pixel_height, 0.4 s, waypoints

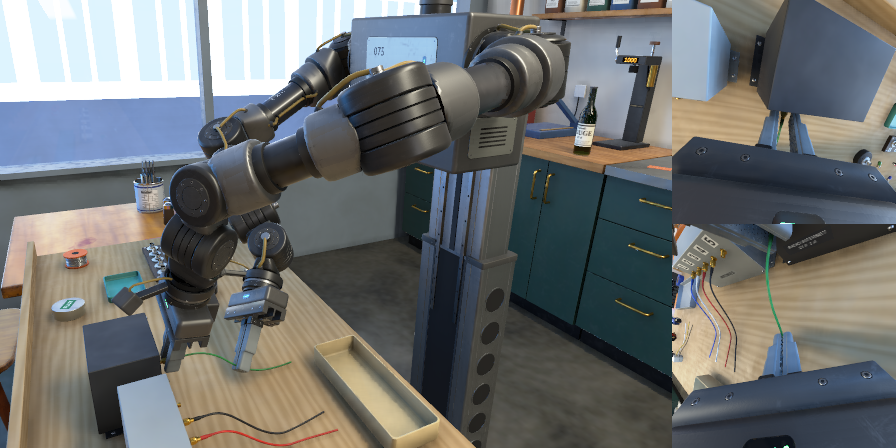R -140 486 674, -15 66 -73, -69 46 56, 1. L -233 440 621, -31 94 14, -46 -28 84, 15. Base. Camera 512, 1 34 94, 100 -2 0

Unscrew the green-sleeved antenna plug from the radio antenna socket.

R241363026500500500499 L169356074451500473485 B500500500
